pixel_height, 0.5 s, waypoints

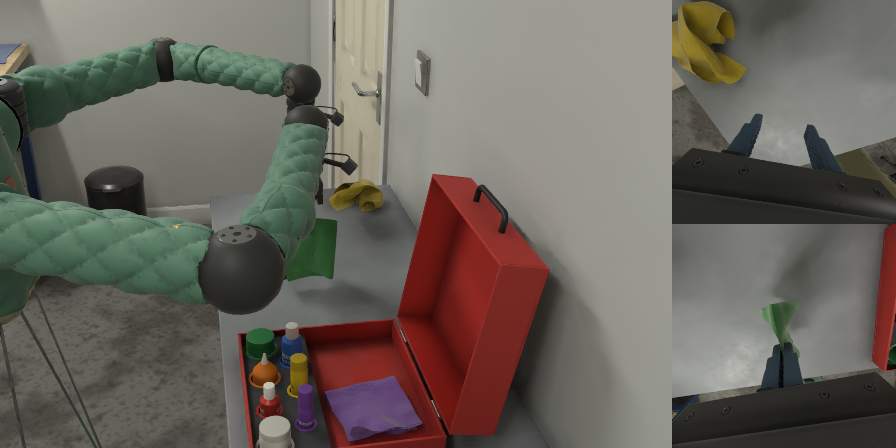R -54 684 1366, -1 100 3, 19 3 -98, 2. L -74 689 1675, 0 100 0, -43 0 -90, 59. Base. Camera 831, 0 45 90, 100 -1 0

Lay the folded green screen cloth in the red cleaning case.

R351277133528503505501 L302168142 B500500500
